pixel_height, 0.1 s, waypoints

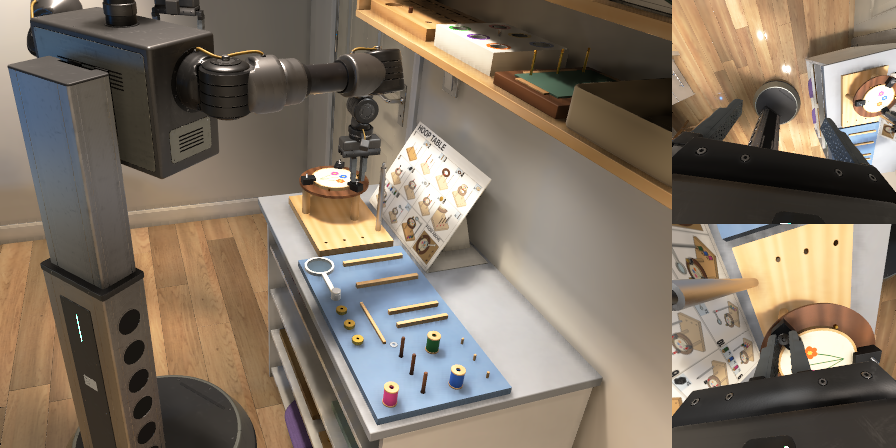R 97 763 1598, 0 100 0, -95 0 -32, 16. L -412 431 1725, 0 100 0, 99 0 -13, 110. Base. Camera 930, 2 50 87, 100 -5 0

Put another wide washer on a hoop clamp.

R356177162501500500484 L179040499 B500500499
